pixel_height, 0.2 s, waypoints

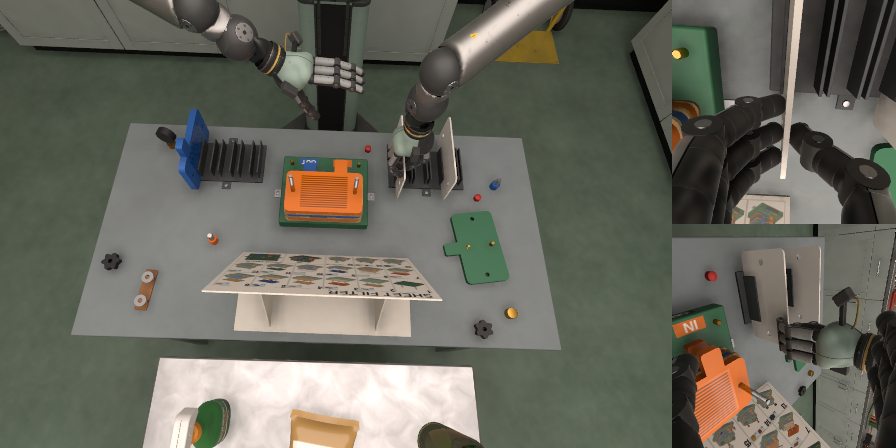R 14 647 552, 78 63 -2, 63 -78 -1, 126, tips 0 -76 145, 23 74 147, 0 74 147, -23 74 147. L 188 788 470, 0 100 0, 100 0 -4, 2, tips 0 12 146, 23 -8 147, 0 -8 147, -23 -7 147. Base. Camera 906, 2 93 37, 100 -3 0

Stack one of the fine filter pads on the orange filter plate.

R334097260t500500500i500499500m500499500r500499500 L403164118500500500498t500473485i500511494m500515494r500511494 B500500500
